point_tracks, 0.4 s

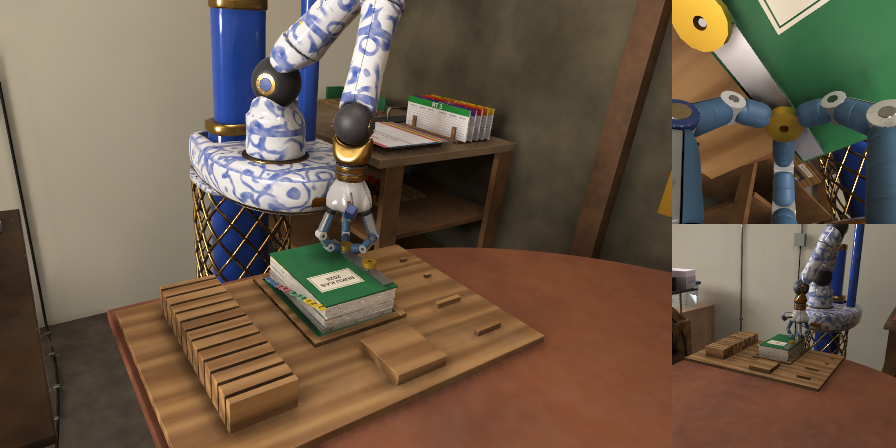R 19 51 1000, -5 92 39, -87 -23 43, 22, tips 0 -19 131, 16 9 132, -16 9 132. Base. Camera 524, 6 -92 -39
0: (348.5, 191.7, 0.954)
1: (353.8, 251.2, 0.991)
2: (335.5, 245.9, 1.009)
3: (0.000, -0.019, 0.131)
4: (0.016, 0.009, 0.132)
5: (-0.016, 0.009, 0.132)
base: (0.000, 0.000, 0.000)

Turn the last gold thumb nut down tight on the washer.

0: (348.8, 191.9, 0.954)
1: (346.3, 251.5, 0.988)
2: (343.2, 245.7, 1.012)
3: (0.000, -0.015, 0.129)
4: (0.008, 0.005, 0.127)
5: (-0.008, 0.005, 0.128)
